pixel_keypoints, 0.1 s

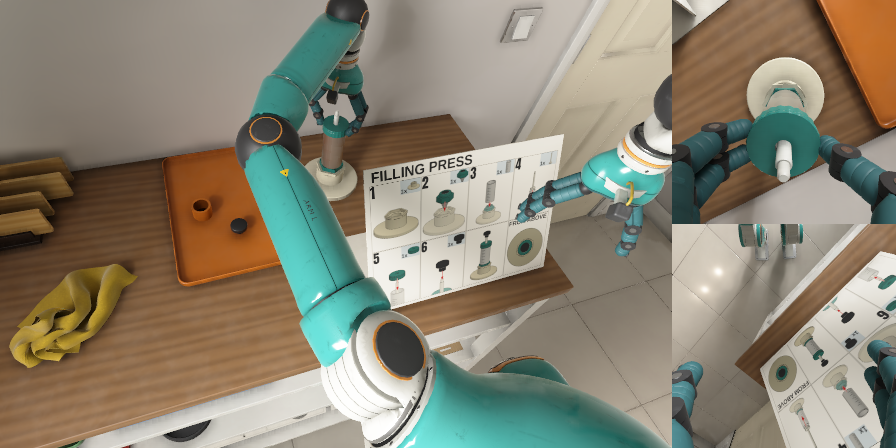R 357 6 627, -10 59 80, -90 -39 18, 126, tips 0 -75 146, 12 74 147, -12 74 147. L 0 -218 899, -8 59 80, -96 -27 10, 49, tips 0 34 145, 12 -32 147, -12 -32 147. Base. Camera 772, 9 -59 -80

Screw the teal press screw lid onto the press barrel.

R787423500 L504276502487344501511354503t500480495i500516497m500517496
